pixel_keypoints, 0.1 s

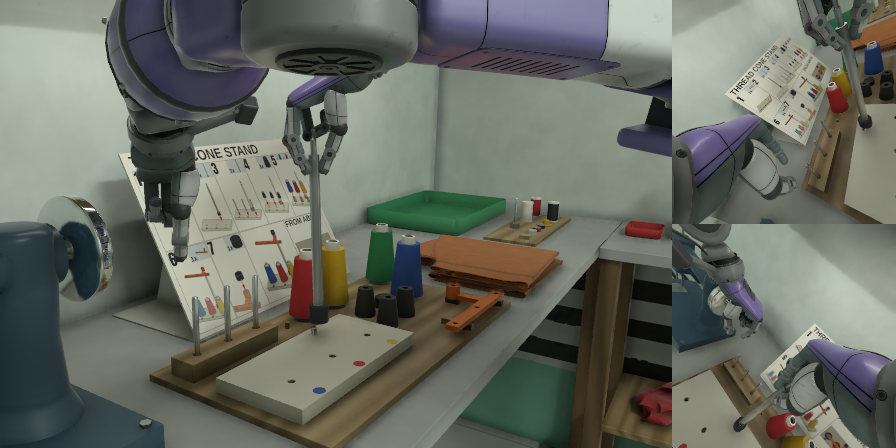R -26 -79 793, -2 98 22, -97 -7 21, 5, tips 15 37 124, 24 57 126, 6 57 125, -10 43 56. L -181 25 705, -2 98 21, 27 21 -94, 10, tips 15 -29 124, 15 -64 125, 6 -43 75, -10 -40 66. Base. Camera 360, 1 -98 -21

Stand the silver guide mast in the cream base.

R480271500486411501472411499t501513495i498492497m500493497r500500500 L341375500345536497344525503t500500500i499500500m500500501r500500500 B500500500
